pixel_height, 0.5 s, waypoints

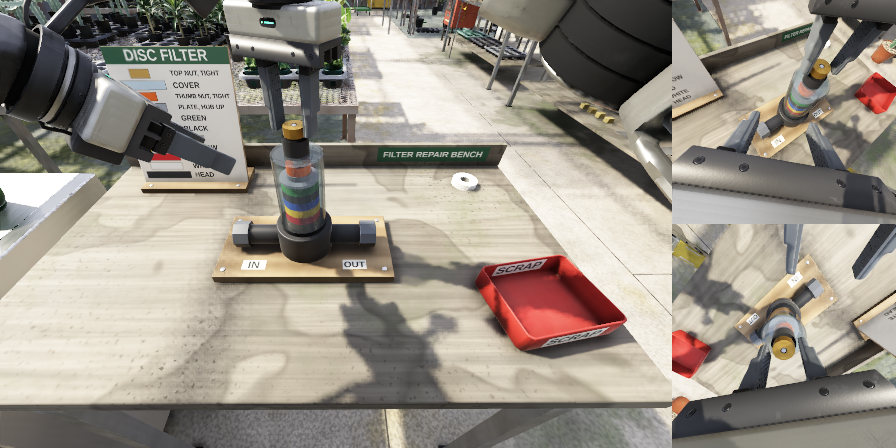R -54 149 345, 0 100 0, -89 0 46, 39. L -154 165 300, 49 71 50, 71 0 -70, 65. Base. Head 0 43. Camera 390, 0 69 73, 100 0 0

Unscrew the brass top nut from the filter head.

R293122240499627500500 L205150226 B500500500
